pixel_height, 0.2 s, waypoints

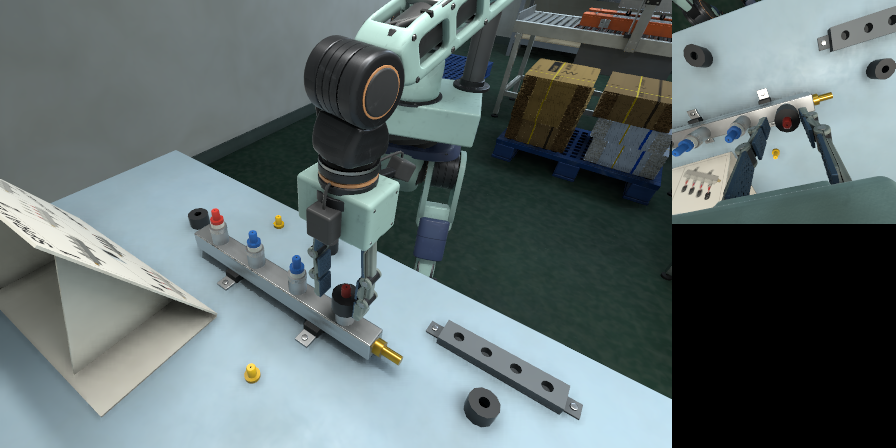R 18 390 331, 0 100 0, 79 0 -61, 53. Base. Camera 496, 2 63 77, 100 -3 0

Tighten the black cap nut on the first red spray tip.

R341291106500500500503 B500500500
